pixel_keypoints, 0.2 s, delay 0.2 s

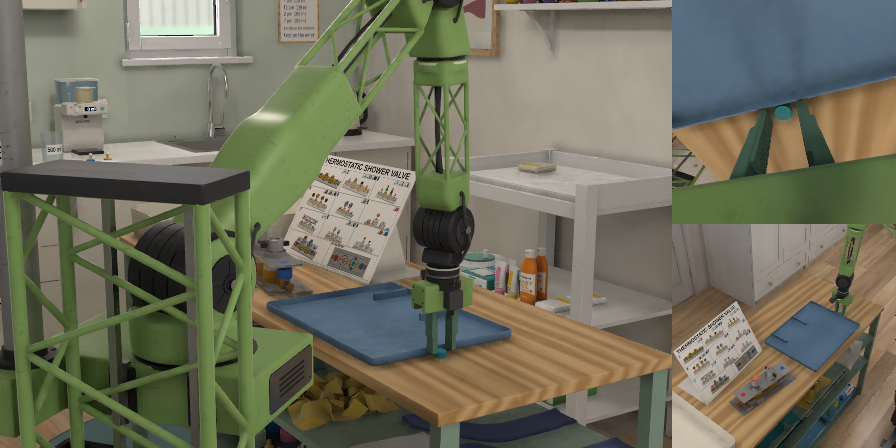R 200 242 1887, 0 98 20, 86 -11 50, 32. Base. Camera 628, 0 -98 -20

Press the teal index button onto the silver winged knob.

R604603500592697501614690501 B500500500
